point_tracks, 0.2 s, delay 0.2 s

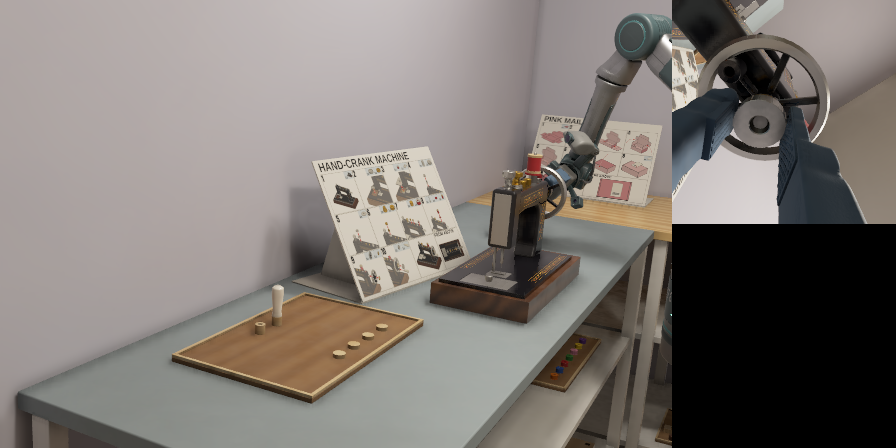R 492 -91 1882, -48 17 -86, 58 -67 -46, 37. Base. Camera 521, 5 -97 -23
0: (561.2, 176.9, 1.985)
1: (539.9, 192.0, 1.895)
2: (557.4, 174.8, 1.869)
base: (0.000, 0.000, 0.000)

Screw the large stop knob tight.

0: (554.5, 175.1, 1.992)
1: (543.2, 192.5, 1.892)
2: (539.4, 169.7, 1.887)
